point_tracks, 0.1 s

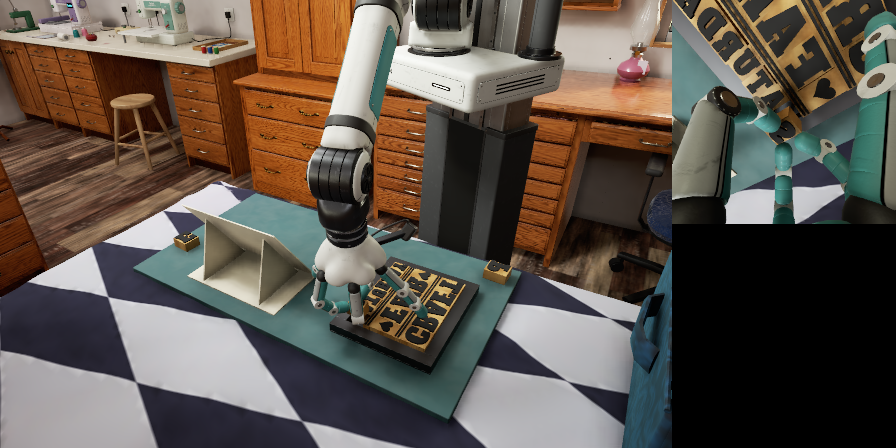R 33 133 755, 11 78 61, -53 57 -63, 22, tips 0 -19 133, 100 -33 139, 11 15 133, -12 15 133, -99 -32 140. Base. Camera 567, -4 -86 -52
0: (348.3, 249.6, 0.682)
1: (361.6, 296.1, 0.768)
2: (348.5, 313.6, 0.742)
3: (0.000, -0.019, 0.133)
4: (0.100, -0.033, 0.139)
5: (0.011, 0.015, 0.133)
6: (-0.012, 0.015, 0.133)
7: (-0.099, -0.032, 0.140)
base: (0.000, 0.000, 0.000)

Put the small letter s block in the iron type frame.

0: (347.8, 250.0, 0.681)
1: (358.9, 299.5, 0.763)
2: (350.4, 310.9, 0.746)
3: (0.000, -0.016, 0.131)
4: (0.100, -0.032, 0.139)
5: (0.012, 0.012, 0.132)
6: (-0.012, 0.014, 0.132)
7: (-0.099, -0.033, 0.140)
